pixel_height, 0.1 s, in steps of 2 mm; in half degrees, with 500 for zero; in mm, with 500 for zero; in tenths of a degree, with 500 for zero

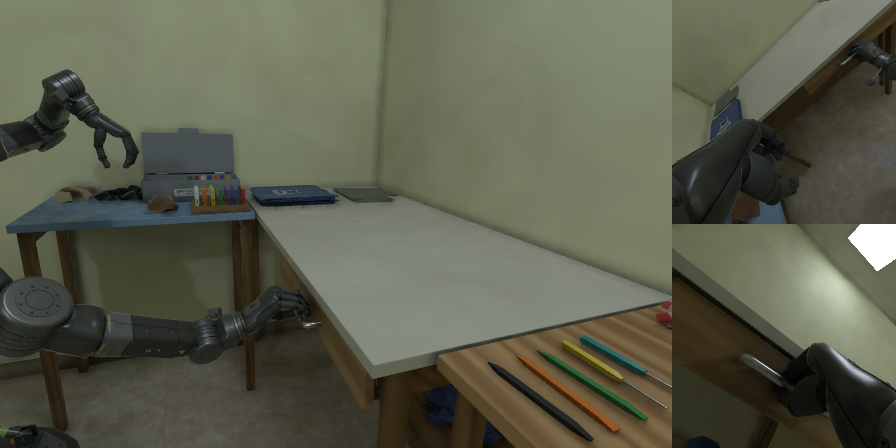R -61 419 793, 88 33 35, 31 -94 12, 0, tips 14 42 123, 22 48 125, 4 48 124, -13 47 122, -27 55 109. L -603 136 1059, 0 100 0, -96 0 -28, 31, tips 15 -24 124, 21 -70 125, 4 -70 126, -12 -70 122, -28 -72 109. Base. Camera 1139, 1 26 96, 100 -4 0

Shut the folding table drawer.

R302307360500500500500t502493500i500511501m500510501r499513501l498513501 L116162502500500500501t500500500i500499500r500500500l500500500 B500500500
